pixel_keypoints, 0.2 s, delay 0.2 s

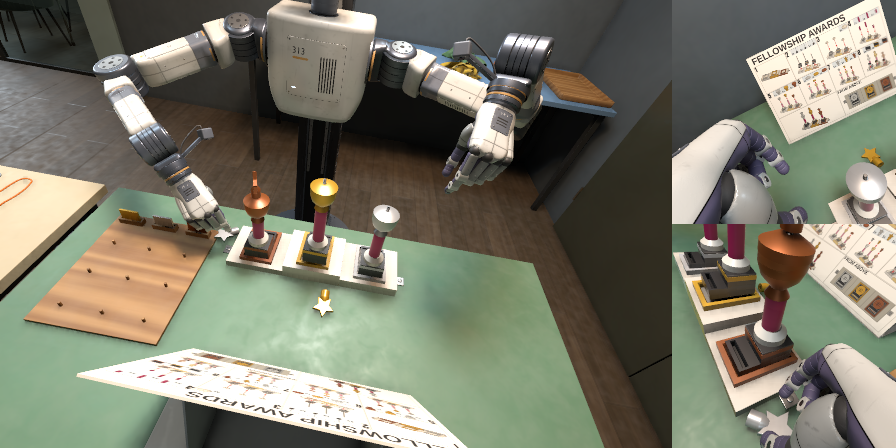R -275 -8 797, 21 52 83, 54 65 -54, 22, tips 15 21 124, 15 73 126, 6 44 74, -10 40 66, -21 39 60. L 206 -82 590, -37 64 67, 14 -68 72, 22, tips 15 -21 124, 16 -72 126, 7 -44 74, -10 -40 66, -21 -39 60. Base. Camera 1417, 12 -71 -69

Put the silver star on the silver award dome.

R363465534386501526391513531t500501500i500498499m500500500r500500499l501500499 L658347500t500500500i500500500m500500500r500500499l500500500 B500500500
